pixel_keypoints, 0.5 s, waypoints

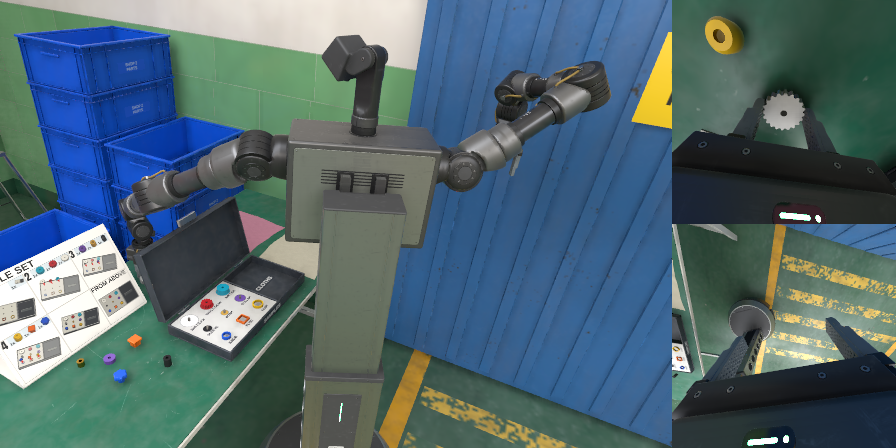R 532 -179 1497, -8 87 49, 100 6 6, 110. L -685 190 1626, -8 87 49, 97 18 -16, 54. Base. Camera 1845, 8 -86 -50

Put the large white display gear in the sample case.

R666368500 L306519487318564488303559487 B500500500
